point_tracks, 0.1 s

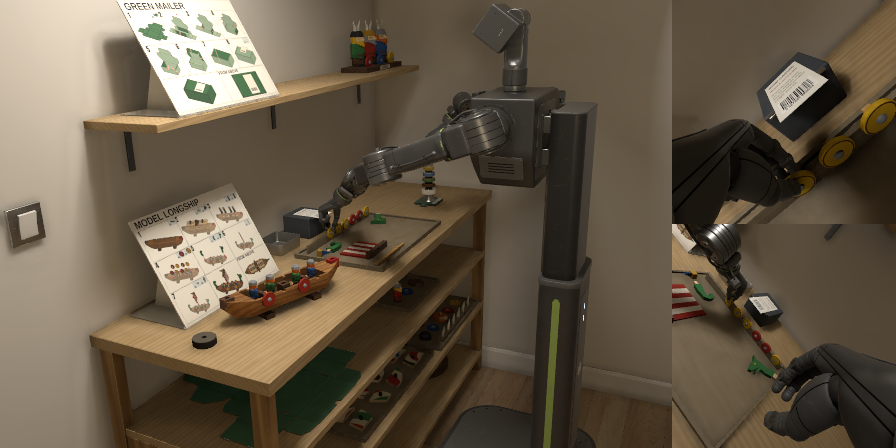R 342 -234 2262, 4 95 30, -97 -4 25, 18, tips 12 24 105, 20 54 105, 5 55 105, -8 34 55, -18 33 50. L -19 12 2193, 1 95 32, 88 15 -46, 3, tips 13 -31 105, 20 -47 106, 5 -47 105, -8 -34 56, -18 -33 50. Base. Camera 1574, -4 -95 -30
0: (434.1, 120.6, 2.226)
1: (439.5, 155.4, 2.257)
2: (428.4, 155.3, 2.267)
3: (0.012, 0.024, 0.105)
4: (0.020, 0.054, 0.105)
5: (0.005, 0.055, 0.105)
6: (-0.008, 0.034, 0.055)
7: (-0.018, 0.033, 0.050)
10: (329.2, 192.0, 2.154)
11: (332.5, 227.1, 2.187)
12: (326.5, 226.0, 2.198)
13: (0.013, -0.031, 0.105)
14: (0.020, -0.047, 0.106)
15: (0.005, -0.047, 0.105)
16: (-0.008, -0.034, 0.056)
17: (-0.018, -0.033, 0.050)
base: (0.000, 0.000, 0.000)

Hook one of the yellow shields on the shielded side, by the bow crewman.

0: (434.0, 120.6, 2.226)
1: (439.5, 155.4, 2.257)
2: (428.4, 155.3, 2.267)
4: (0.020, 0.055, 0.106)
5: (0.005, 0.054, 0.105)
10: (329.2, 192.1, 2.154)
11: (332.1, 227.1, 2.188)
12: (326.9, 226.2, 2.197)
13: (0.014, -0.047, 0.099)
14: (0.019, -0.043, 0.103)
15: (0.005, -0.041, 0.102)
16: (-0.008, -0.034, 0.054)
17: (-0.018, -0.033, 0.048)
